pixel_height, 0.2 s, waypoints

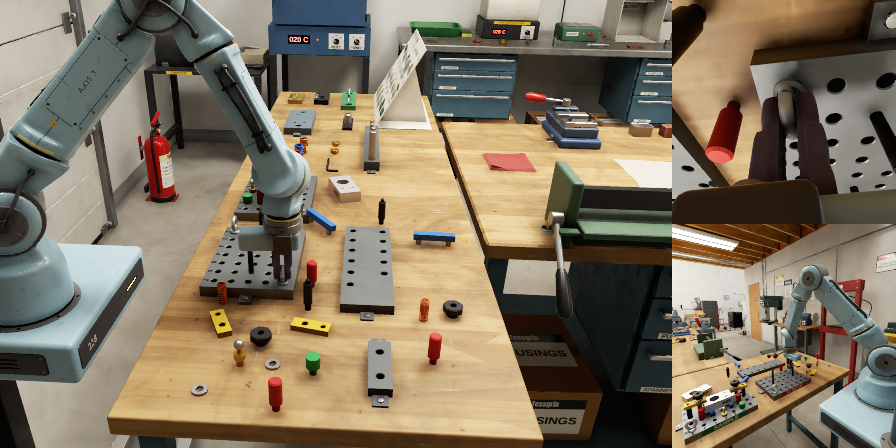R -84 565 920, 0 100 0, -100 0 -4, 8. Base. Camera 600, 1 45 89, 100 -2 0

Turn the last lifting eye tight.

R283271034500515500492 B500501500
